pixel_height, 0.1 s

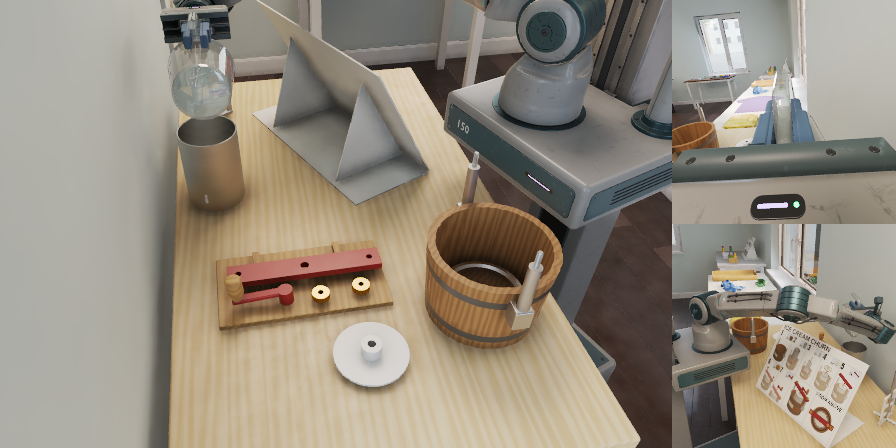R -221 388 879, 19 -13 -97, -98 -1 -19, 15. Base. Camera 724, 0 66 75, 100 0 0

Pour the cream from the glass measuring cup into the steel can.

R195039338499500500485 B500500500
